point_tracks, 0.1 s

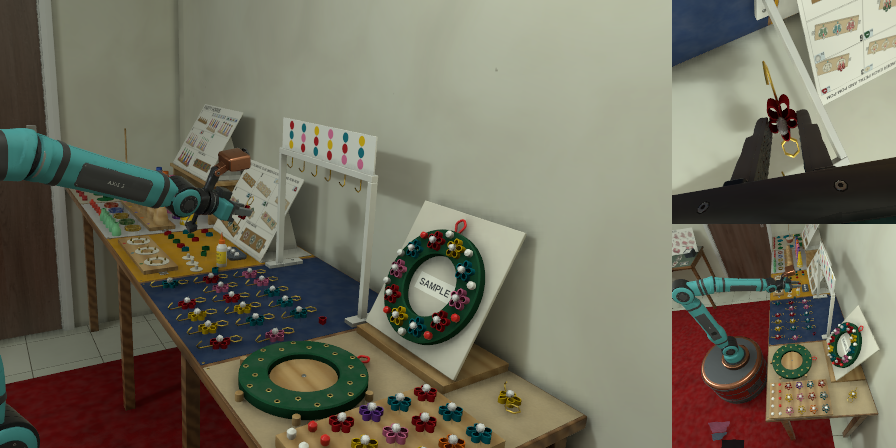R -258 -40 1522, 57 12 81, -70 -45 56, 26. Base. Camera 601, 6 -96 -26
0: (210.1, 202.0, 1.424)
1: (247.5, 212.2, 1.509)
2: (237.6, 205.1, 1.535)
base: (0.000, 0.000, 0.000)

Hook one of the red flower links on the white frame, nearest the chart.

0: (220.7, 194.8, 1.459)
1: (259.8, 198.0, 1.536)
2: (250.9, 192.9, 1.561)
